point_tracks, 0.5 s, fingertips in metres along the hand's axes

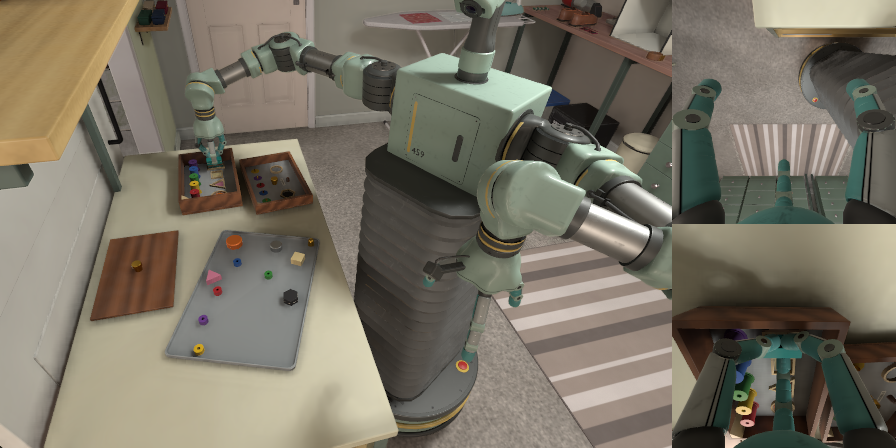R -407 -223 1320, -4 73 68, 97 18 -14, 13, tips 0 -13 144, 8 0 143, -19 10 147. L 219 139 644, -3 75 66, -69 -49 53, 142, tips 0 82 147, 71 -41 147, -71 -41 147. Base. Camera 764, 3 -75 -66
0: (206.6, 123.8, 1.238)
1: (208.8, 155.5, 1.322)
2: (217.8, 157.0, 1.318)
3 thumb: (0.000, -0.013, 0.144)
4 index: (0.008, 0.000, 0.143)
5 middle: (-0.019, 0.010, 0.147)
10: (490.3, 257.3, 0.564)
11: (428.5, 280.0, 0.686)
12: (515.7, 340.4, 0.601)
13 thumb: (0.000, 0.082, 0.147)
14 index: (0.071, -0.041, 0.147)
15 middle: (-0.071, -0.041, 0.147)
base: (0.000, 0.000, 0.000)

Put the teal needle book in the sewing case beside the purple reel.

0: (206.8, 124.1, 1.237)
1: (210.7, 156.0, 1.320)
2: (216.2, 157.0, 1.317)
3 thumb: (0.000, -0.008, 0.141)
4 index: (-0.001, 0.005, 0.140)
5 middle: (-0.003, -0.003, 0.138)
10: (490.5, 257.2, 0.564)
11: (428.6, 279.8, 0.686)
12: (515.7, 340.3, 0.601)
